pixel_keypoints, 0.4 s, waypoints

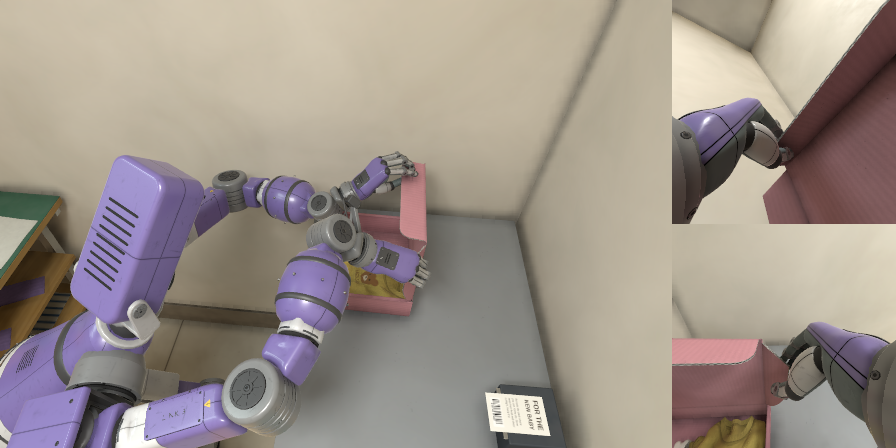R 149 87 955, 31 27 91, 89 26 -38, 32, tips 15 23 125, 21 70 126, 4 70 125, -13 71 122. L 178 -118 1080, 93 -13 33, -17 64 75, 0, tips 16 -40 123, 20 -51 125, 4 -52 124, -12 -53 119. Base. Camera 1002, 1 -67 -74

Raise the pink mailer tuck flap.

R560543501560555500580565502t500500500i500500500m500499500r500500500 L528444519573437513575428513t502475488i499521489m501508496r500499502
